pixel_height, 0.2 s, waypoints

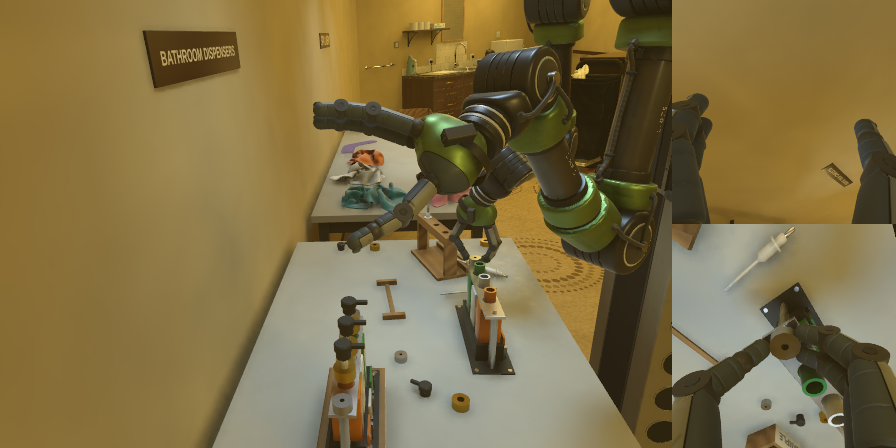R 296 503 995, 1 100 -1, 83 -1 -56, 22, tips 0 -21 143, 12 19 146, -12 18 146. L -1 132 468, -98 8 -19, 19 73 -66, 126, tips 0 75 145, 12 -74 147, -12 -74 147. Base. Camera 653, -2 37 93, 100 7 0

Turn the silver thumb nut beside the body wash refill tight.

R474256150500377502497t500502500i500498499m500500500 L343172521500500500500 B500501500
